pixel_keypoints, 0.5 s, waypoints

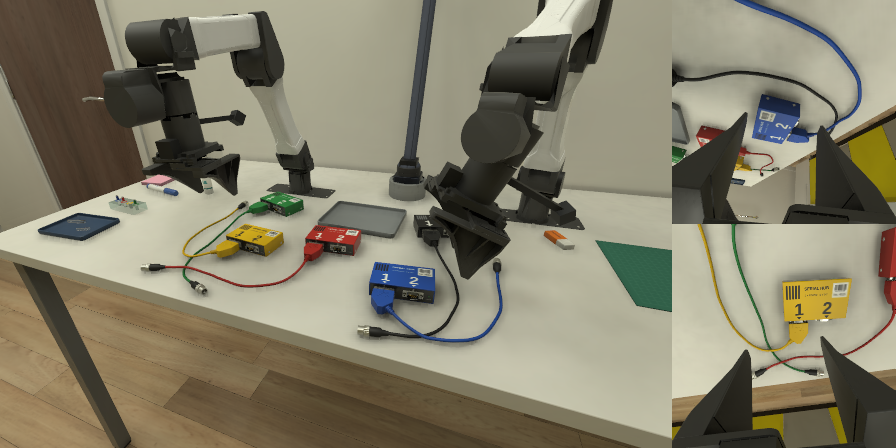R -228 -69 628, 7 88 46, 95 9 -31, 75. L 189 49 488, -38 80 47, -16 45 -88, 75. Camera 1138, -2 -90 -44

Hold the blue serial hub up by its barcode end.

L673449504624576508617526506
